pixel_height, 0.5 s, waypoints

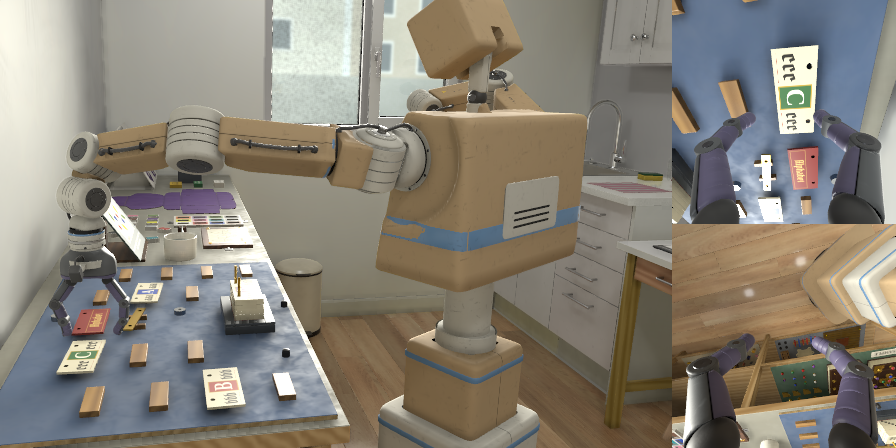R 222 367 1704, 0 100 0, -2 0 -100, 68, tips 0 -43 146, 0 42 147. L -416 447 1062, 1 100 1, -99 1 -15, 68, tips 0 43 146, 0 -42 147. Base. Camera 518, 1 22 97, 100 -3 0

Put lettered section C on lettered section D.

R412217151500500500501t500499500i500501500 L079333066499500501501i500499500 B500500500
